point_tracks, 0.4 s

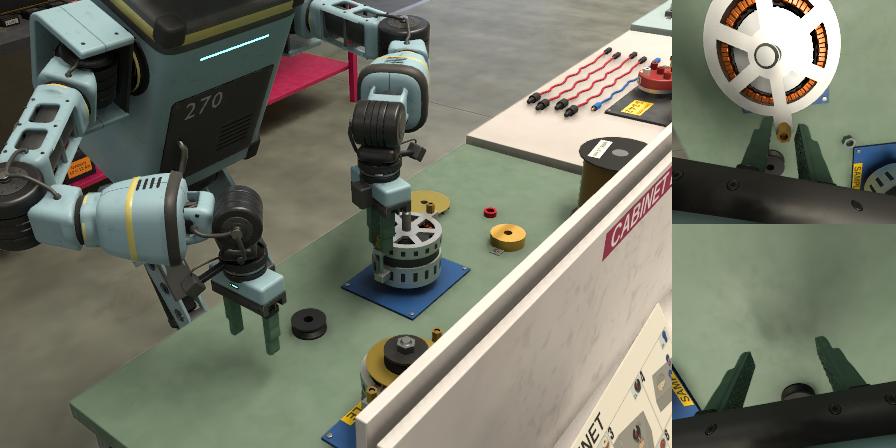R -124 169 1136, 5 86 51, -76 -30 57, 68. L 75 26 1241, 4 86 51, 48 43 -76, 26. Base. Camera 784, -5 -86 -51
0: (244.4, 269.2, 1.075)
1: (274.0, 345.5, 1.111)
2: (233.5, 323.5, 1.161)
10: (379.0, 174.2, 1.180)
11: (387.3, 244.9, 1.223)
12: (372.7, 232.6, 1.258)
base: (0.000, 0.000, 0.000)

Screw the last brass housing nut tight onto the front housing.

0: (244.3, 269.2, 1.075)
1: (273.8, 345.5, 1.111)
2: (233.4, 323.4, 1.162)
10: (378.4, 174.7, 1.180)
11: (393.2, 240.0, 1.237)
12: (365.9, 238.1, 1.246)
